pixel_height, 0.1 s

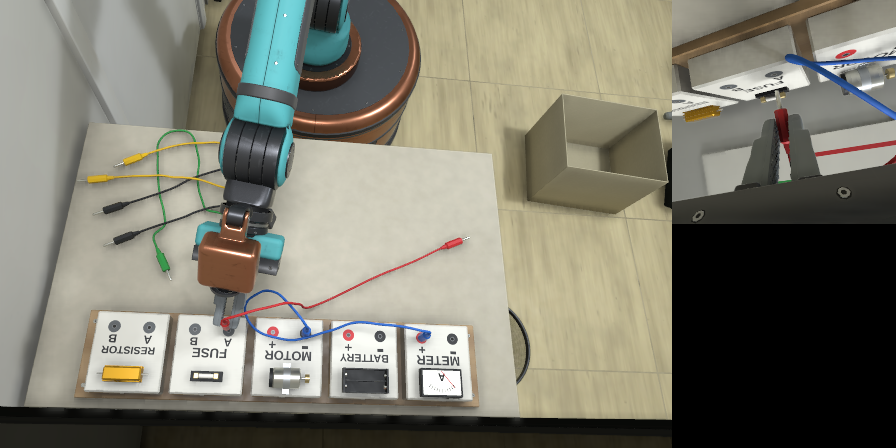R -64 695 132, -14 48 -87, 99 0 -16, 10. Camera 789, 11 92 36, 99 -12 0

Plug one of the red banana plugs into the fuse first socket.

R226316091500500500490
